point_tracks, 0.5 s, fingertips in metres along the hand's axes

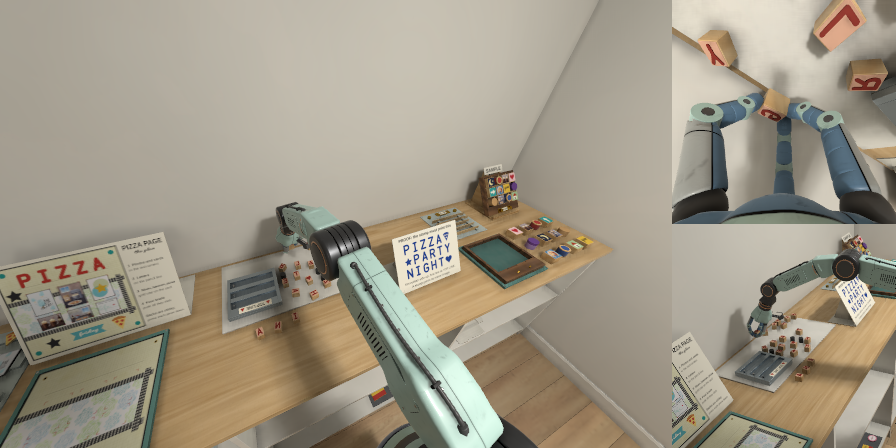R -210 95 964, -21 50 84, -86 31 -40, 20, tips 0 -34 146, 8 5 146, -8 5 146. Base. Camera 736, 0 -79 -62
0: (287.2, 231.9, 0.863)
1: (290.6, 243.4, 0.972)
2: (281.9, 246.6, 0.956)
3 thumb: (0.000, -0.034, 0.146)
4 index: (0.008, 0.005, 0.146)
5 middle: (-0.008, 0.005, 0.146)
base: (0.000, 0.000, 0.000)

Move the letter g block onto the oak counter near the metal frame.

0: (262.2, 246.8, 0.794)
1: (264.5, 259.7, 0.895)
2: (258.9, 263.0, 0.881)
3 thumb: (0.000, -0.025, 0.143)
4 index: (0.005, -0.001, 0.144)
5 middle: (-0.007, 0.000, 0.144)
